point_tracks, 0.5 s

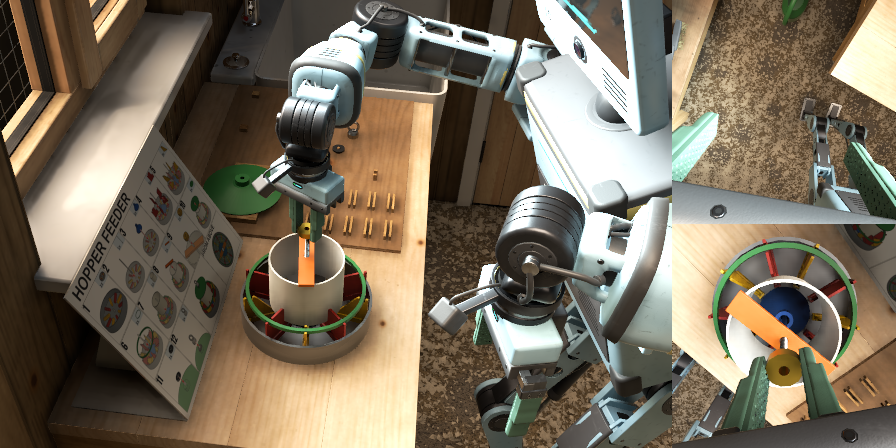R -48 8 1295, -3 75 66, -81 -40 42, 27. L 176 166 850, -4 74 67, -15 -67 73, 110. Base. Camera 1082, 4 -74 -67
0: (306.3, 169.9, 1.215)
1: (317.2, 234.0, 1.285)
2: (294.3, 222.3, 1.304)
10: (520.7, 301.5, 0.770)
11: (481.8, 330.8, 0.897)
12: (518.0, 428.9, 0.802)
base: (0.000, 0.000, 0.000)

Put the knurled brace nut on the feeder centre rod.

0: (306.4, 176.8, 1.224)
1: (310.7, 236.7, 1.299)
2: (300.9, 231.6, 1.308)
10: (520.8, 301.5, 0.770)
11: (481.9, 330.8, 0.897)
12: (518.1, 428.8, 0.802)
